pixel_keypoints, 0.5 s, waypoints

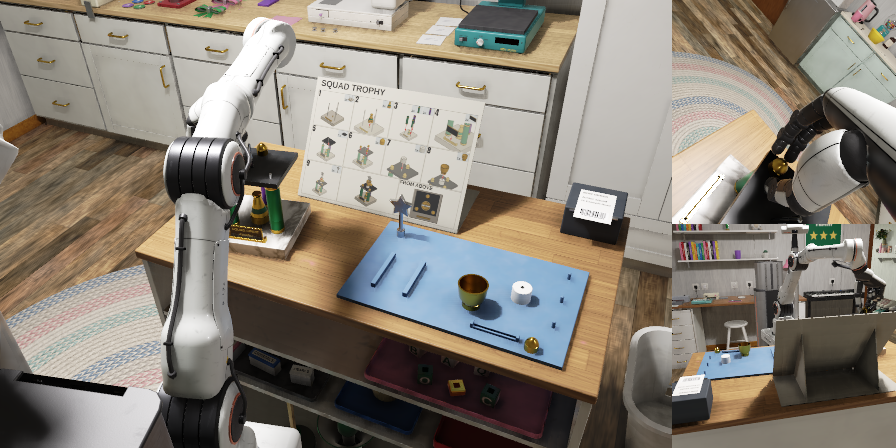R -248 -133 1330, 6 80 59, -99 -2 12, 32, tips 21 40 177, 34 93 178, 9 93 178, -14 56 91, -31 55 83. Base. Camera 1650, -5 -80 -59

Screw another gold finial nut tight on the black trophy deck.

R369337493390412495369411494t500500500i500500500m500500501r500501503l501500502 B500500500
